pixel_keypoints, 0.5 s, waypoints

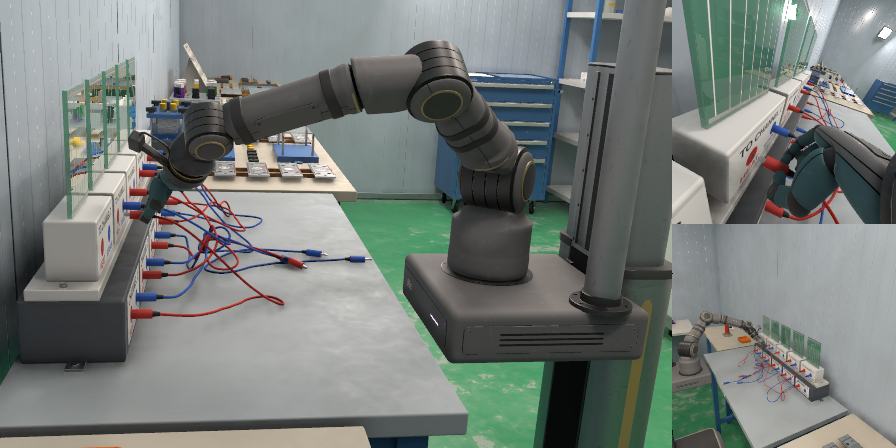R -295 -4 1160, -53 83 17, -10 -26 96, 2, tips 14 28 90, 16 47 91, 6 38 53. Base. Camera 439, 5 -96 -26

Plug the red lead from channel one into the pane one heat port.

R345396499306497501307492498t502507497i501493496m500500499 B500500500
